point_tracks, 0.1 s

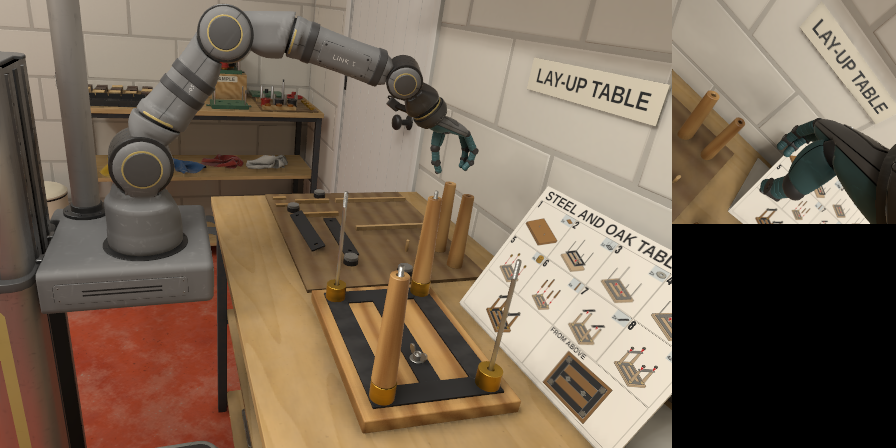R 231 -117 1026, 7 90 43, 96 -18 21, 42, tips 13 12 105, 20 67 105, 5 67 105. Base. Camera 571, 9 -91 -40
0: (452.0, 105.3, 0.974)
1: (436.1, 167.3, 1.020)
2: (464.2, 162.7, 1.033)
3: (0.013, 0.012, 0.105)
4: (0.020, 0.067, 0.105)
5: (0.005, 0.067, 0.105)
base: (0.000, 0.000, 0.000)

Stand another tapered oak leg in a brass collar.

0: (459.3, 109.9, 1.039)
1: (446.0, 168.1, 1.086)
2: (470.9, 161.8, 1.103)
3: (0.013, 0.013, 0.105)
4: (0.020, 0.066, 0.105)
5: (0.005, 0.066, 0.105)
